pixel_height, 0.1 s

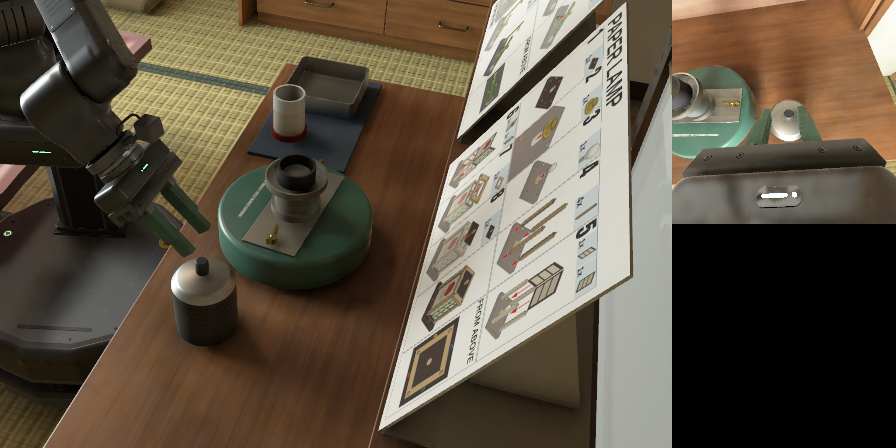R -151 689 716, 65 73 -22, -31 0 -95, 36. Camera 849, 3 68 74, 100 -5 0

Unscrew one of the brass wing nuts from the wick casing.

R199230158501465508503
